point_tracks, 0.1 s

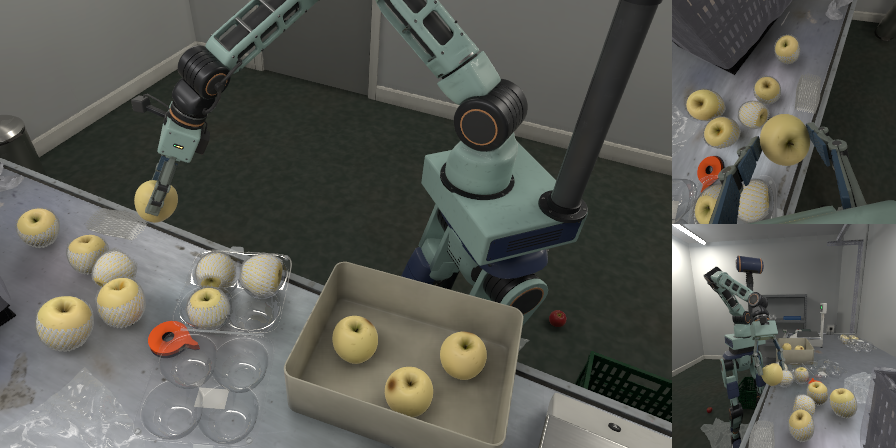R -353 -64 1071, -47 69 56, -12 -67 73, 77. Camera 845, 0 -74 -68
0: (174.5, 144.1, 1.004)
1: (153.0, 206.7, 1.035)
2: (158.9, 175.7, 1.106)

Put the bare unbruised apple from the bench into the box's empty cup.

0: (190.5, 151.7, 0.976)
1: (171.7, 217.2, 1.006)
2: (170.8, 186.4, 1.072)
